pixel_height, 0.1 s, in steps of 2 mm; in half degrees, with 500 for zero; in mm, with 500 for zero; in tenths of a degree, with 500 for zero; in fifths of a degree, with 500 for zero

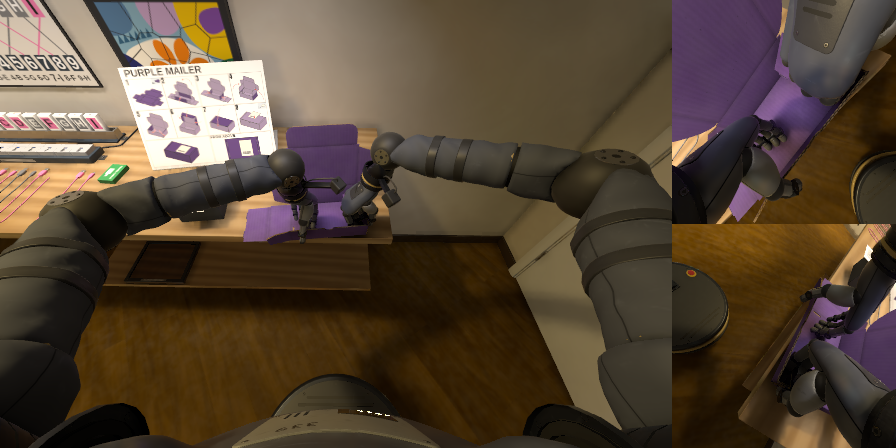R 76 524 410, 35 94 2, -94 35 -4, 0, tips 11 35 122, 19 52 119, 6 44 67, -10 41 59, -21 40 54. L -77 531 396, -8 92 -39, -19 -39 -90, 61, tips 15 -9 124, 21 -85 125, 4 -86 125, -13 -85 122, -28 -87 109. Base. Head 0 52. Camera 1362, 0 78 62, 100 0 0

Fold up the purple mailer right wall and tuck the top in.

R363223418499501501500t506510497i498507503m500500498r500501498l500500498 L306235407495501501513t500500500i503475496m501498501r500500500l500501500 E499500
